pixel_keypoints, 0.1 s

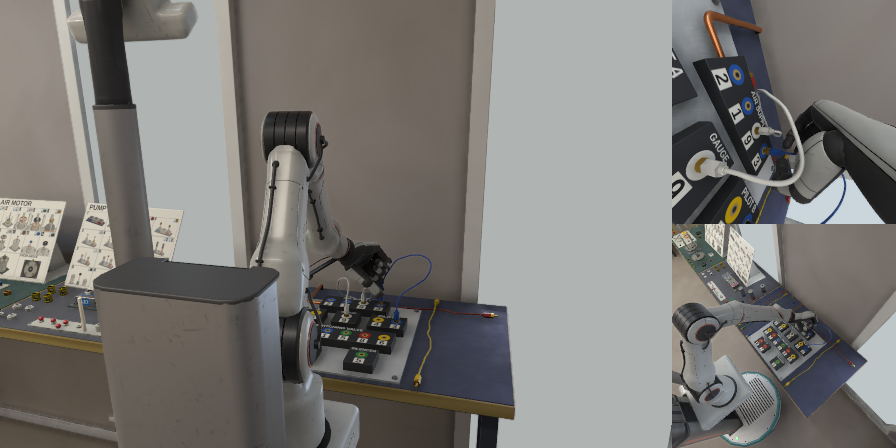R 139 199 1411, 67 73 11, 11 -25 96, 8, tips 24 45 154, 25 88 157, 9 62 105, -14 57 93, -31 57 83. Base. Camera 1477, -2 -97 -26

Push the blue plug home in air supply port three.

R521552498546601502547597496t500500500i500500500m500500500r500500500l500499501
